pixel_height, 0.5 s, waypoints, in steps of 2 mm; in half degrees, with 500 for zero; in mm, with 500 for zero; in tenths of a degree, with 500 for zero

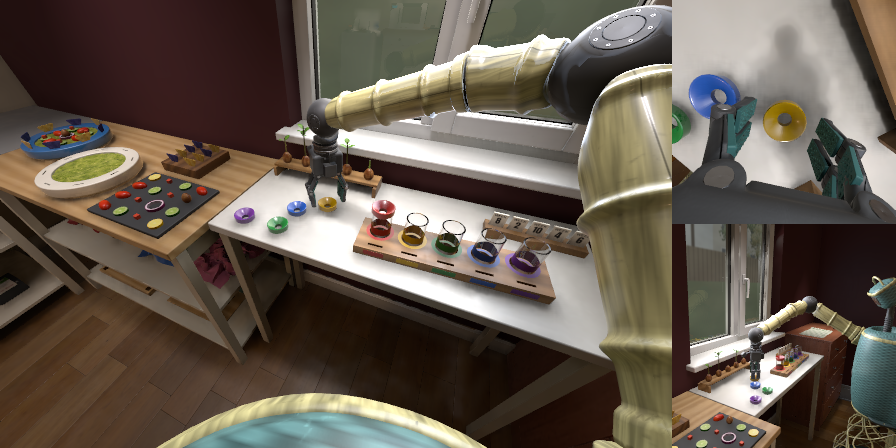R -27 454 632, 0 100 -1, 96 0 29, 78. Base. Camera 1298, 0 67 75, 100 0 0

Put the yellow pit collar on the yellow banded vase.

R327200413500500500500 B500500500
